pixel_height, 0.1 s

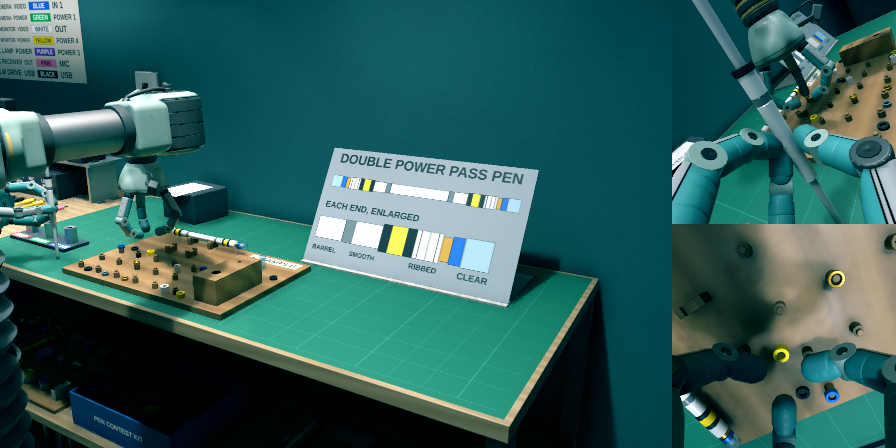R -373 389 1206, 0 100 0, -100 0 4, 27, tips 0 -22 132, 19 11 133, -18 11 132. L -569 336 1223, 100 1 2, 2 -1 -100, 5, tips 0 16 147, 6 -5 144, -5 -6 143. Base. Camera 446, 0 29 96, 100 0 0

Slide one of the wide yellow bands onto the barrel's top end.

R150242039500500500501t500500500i500500500m500500500 L049208106500500501495t502478488i487512490m510513491 B500500500
